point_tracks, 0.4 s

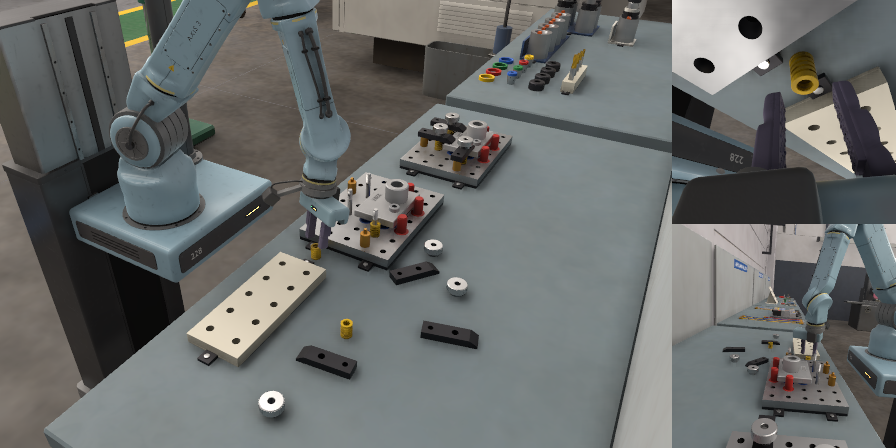R -46 17 1085, -13 87 47, 58 45 -68, 33. Base. Camera 667, 0 -83 -56
0: (318.5, 174.9, 1.029)
1: (303.7, 225.4, 1.103)
2: (318.8, 238.0, 1.067)
base: (0.000, 0.000, 0.000)

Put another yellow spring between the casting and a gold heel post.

0: (320.1, 181.6, 1.035)
1: (304.7, 231.5, 1.108)
2: (319.8, 244.2, 1.073)
